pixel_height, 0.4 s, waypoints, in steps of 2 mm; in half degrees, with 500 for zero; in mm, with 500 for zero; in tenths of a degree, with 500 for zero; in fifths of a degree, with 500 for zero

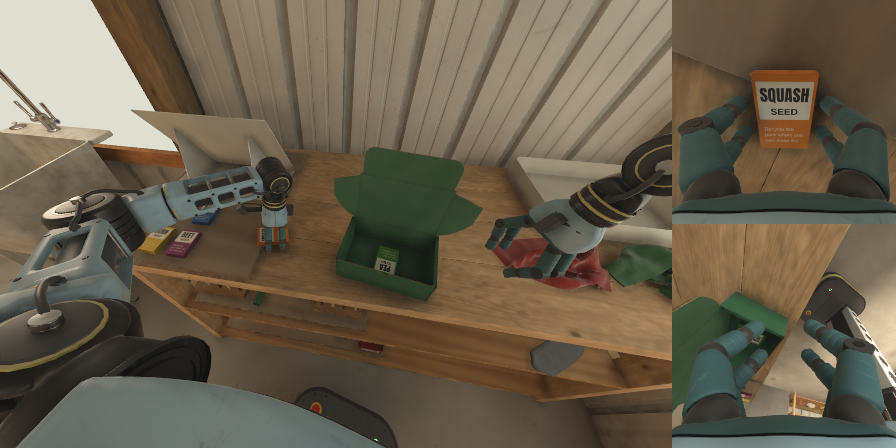R 322 352 233, -24 97 8, 18 13 -98, 40, tips 18 -28 131, 19 28 131, -19 28 131, -19 -28 131. L -184 524 426, -20 98 2, -21 -6 98, 74, tips 19 45 131, 19 -45 131, -19 -45 131, -19 45 131. Base. Head 22 48. Camera 1396, 0 74 67, 100 0 0

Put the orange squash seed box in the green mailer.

R508256522500500500501t500500500i500500500m500500500r500500500 L274234436500500500484t500492500i500511500m500511500r500489500 B500500500 E499500
